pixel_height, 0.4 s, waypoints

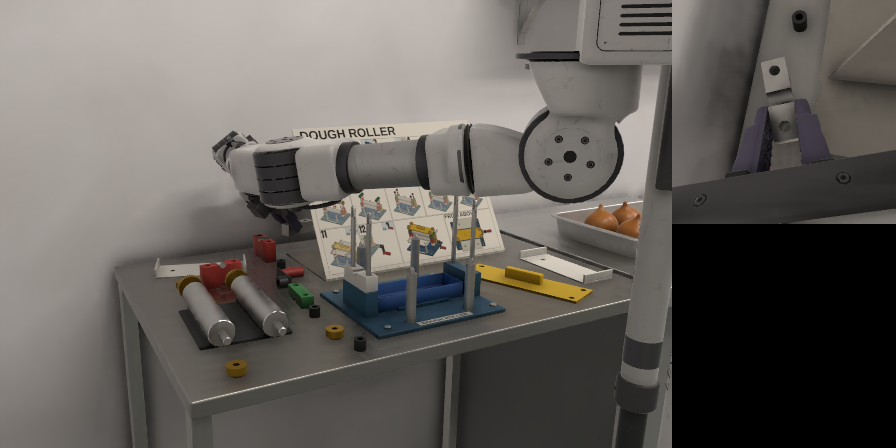R -95 342 1321, 44 75 49, 73 2 -69, 21. Base. Camera 400, 0 25 97, 100 0 0

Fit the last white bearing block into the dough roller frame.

R261199128497517510479
